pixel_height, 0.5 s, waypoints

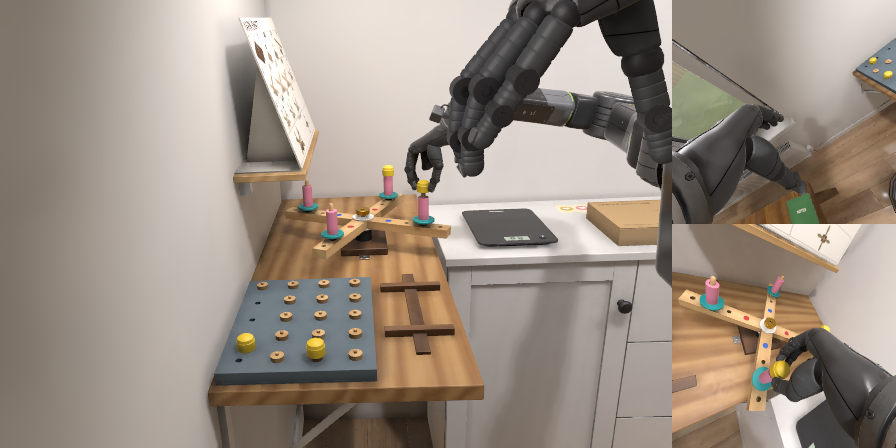R 178 359 1214, -5 100 -5, -70 0 71, 22, tips 16 27 124, 24 65 125, 6 64 126, -10 43 56, -22 42 51. L 138 83 347, 0 100 0, 100 0 -8, 96, tips 15 12 123, 21 -106 124, 4 -106 125, -13 -107 122, -28 -104 102. Base. Camera 526, -2 34 94, 100 5 0

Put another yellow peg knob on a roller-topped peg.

R423189155500500500486t502518495i499491497m500491497r500500500l500500500 L563147443500500500500 B500500500
